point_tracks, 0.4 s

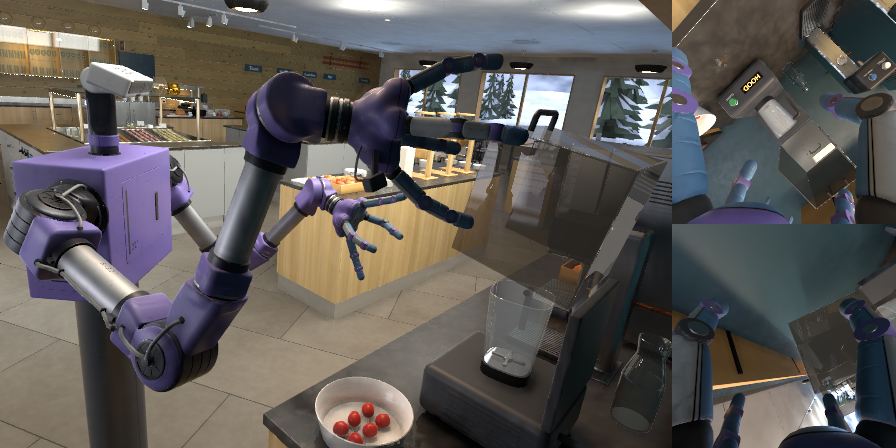R 195 -113 607, 99 14 7, -6 -11 99, 195, tips 0 -110 179, 110 0 179, 0 110 179, -110 0 179. L 141 49 1248, 74 55 -39, 57 -19 80, 136, tips 0 78 179, 146 0 157, 0 -78 179, -143 0 160. Camera 700, 8 -95 -29
0: (390.8, 128.1, 0.599)
1: (510.6, 134.7, 0.501)
2: (450.5, 146.6, 0.714)
3: (0.000, -0.110, 0.179)
4: (0.110, 0.000, 0.179)
5: (0.000, 0.110, 0.179)
6: (-0.110, 0.000, 0.179)
10: (352.5, 217.4, 1.295)
11: (396.8, 234.3, 1.310)
12: (370.4, 246.6, 1.186)
13: (0.000, 0.078, 0.179)
14: (0.146, 0.000, 0.157)
15: (0.000, -0.078, 0.179)
16: (-0.143, 0.000, 0.160)

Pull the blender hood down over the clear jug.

0: (424.9, 67.7, 0.613)
1: (546.8, 78.8, 0.528)
2: (462.6, 120.7, 0.739)
4: (0.109, 0.000, 0.179)
5: (0.000, 0.109, 0.179)
6: (-0.109, 0.000, 0.179)
10: (352.5, 217.3, 1.296)
11: (396.8, 234.2, 1.310)
12: (370.2, 246.5, 1.186)
16: (-0.147, 0.000, 0.156)
